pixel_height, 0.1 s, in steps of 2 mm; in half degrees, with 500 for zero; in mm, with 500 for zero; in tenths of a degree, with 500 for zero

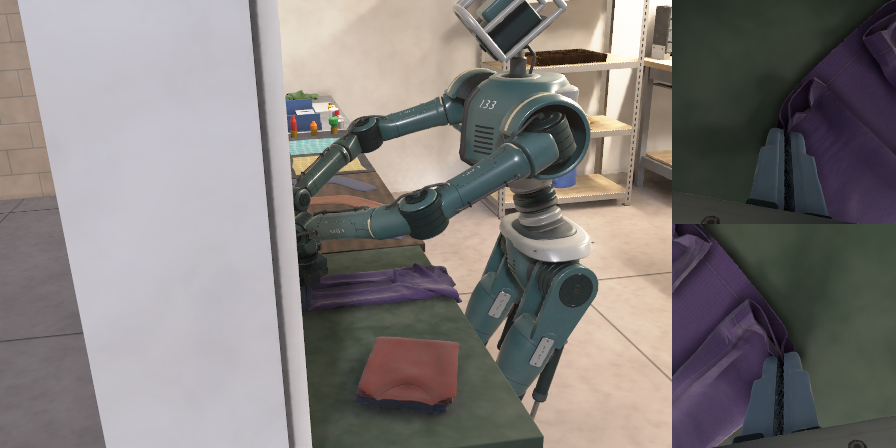R -131 739 1642, 0 98 -19, -92 7 38, 3. L -115 738 1497, -6 98 19, 78 -8 63, 3. Base. Camera 1555, -2 34 94, 100 5 0

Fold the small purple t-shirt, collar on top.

R300277409500499501497 L304302409499501500497 B500500500
